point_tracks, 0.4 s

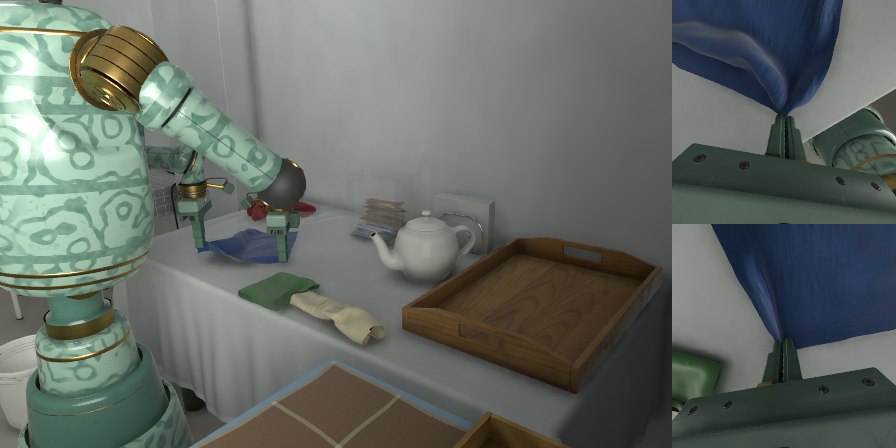R -130 79 1324, 4 95 31, 8 -31 95, 2. L -337 45 1340, 5 95 32, -6 32 -94, 2. Base. Camera 495, -5 -95 -31
0: (278.7, 208.3, 1.287)
1: (281.3, 256.8, 1.314)
2: (282.9, 253.5, 1.334)
10: (192.9, 194.7, 1.302)
11: (198.1, 242.7, 1.330)
12: (200.7, 239.6, 1.351)
base: (0.000, 0.000, 0.000)

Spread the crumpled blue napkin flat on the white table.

0: (279.6, 199.1, 1.280)
1: (282.1, 248.0, 1.307)
2: (283.9, 245.1, 1.326)
10: (194.1, 191.4, 1.308)
11: (199.1, 239.2, 1.337)
12: (201.9, 236.4, 1.355)
